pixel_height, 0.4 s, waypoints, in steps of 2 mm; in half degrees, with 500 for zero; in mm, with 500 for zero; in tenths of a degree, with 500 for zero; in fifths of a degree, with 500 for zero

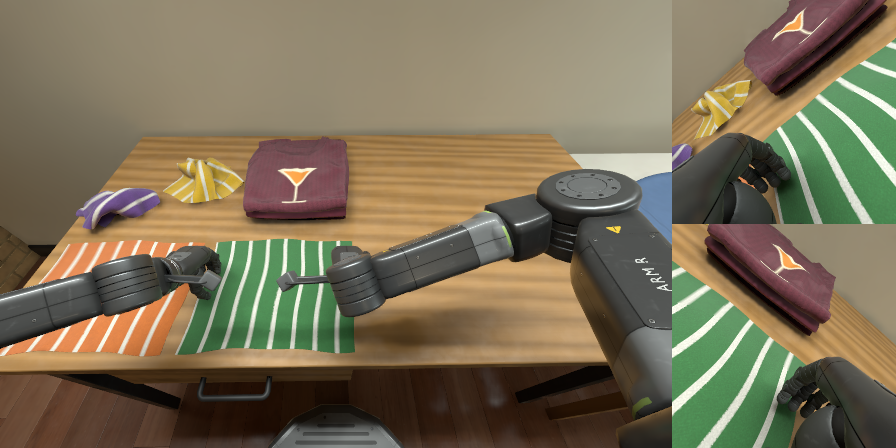R 12 539 293, 0 100 2, -1 -2 100, 45, tips 15 16 124, 21 77 125, 4 77 125, -13 77 122, -27 79 109. L -274 540 293, 0 100 2, 0 2 -100, 45, tips 15 -17 125, 21 -77 125, 4 -77 125, -13 -78 122, -28 -80 109. Base. Head 0 46. Camera 1373, 0 76 65, 100 0 0

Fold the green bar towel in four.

R341283411500500500501t500500500i500501500m500501500r500500500l500500500 L211283411t499500500i500500500m500500500r500500500l499501501 B500500500
